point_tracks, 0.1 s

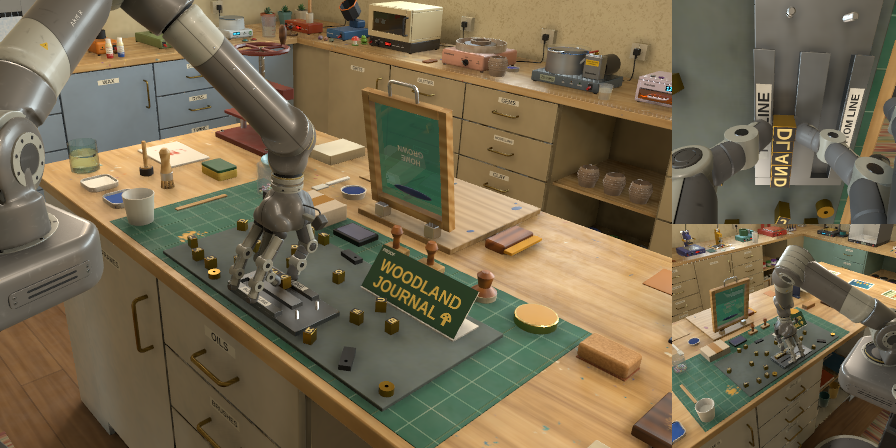R -100 95 1304, -6 92 39, -74 22 -63, 19, tips 0 -22 176, 30 96 176, 0 20 178, -30 96 176. Base. Camera 693, 2 -91 -42
0: (285.1, 214.7, 1.257)
1: (291.1, 269.2, 1.317)
2: (275.2, 274.6, 1.292)
3: (0.000, -0.022, 0.176)
4: (0.030, 0.096, 0.176)
5: (0.000, 0.020, 0.178)
6: (-0.030, 0.096, 0.176)
base: (0.000, 0.000, 0.000)

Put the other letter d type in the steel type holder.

0: (286.7, 209.7, 1.254)
1: (293.4, 264.2, 1.315)
2: (275.8, 270.1, 1.287)
3: (0.000, -0.024, 0.176)
5: (0.000, 0.022, 0.178)
